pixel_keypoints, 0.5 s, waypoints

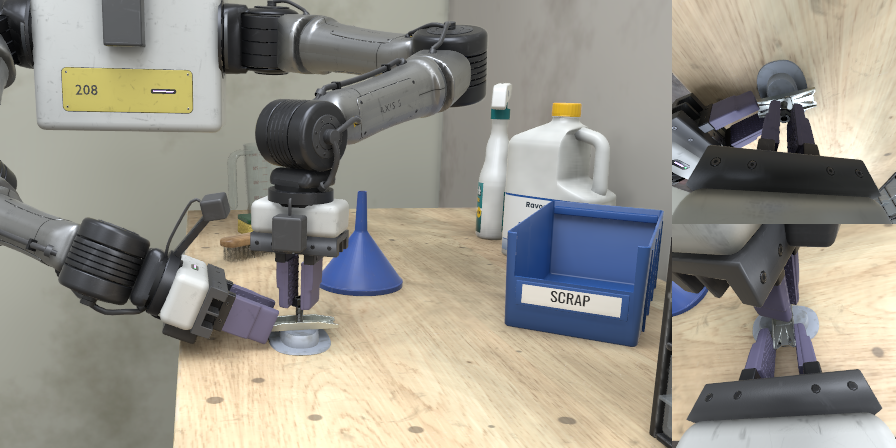R -82 102 781, 89 37 26, 20 19 -96, 27. L -40 76 785, -2 98 19, 97 7 -24, 13. Camera 277, 2 -98 -19

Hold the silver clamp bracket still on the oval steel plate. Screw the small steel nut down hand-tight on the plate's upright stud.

R319581501422630498426648504 L464445503484611500443604505
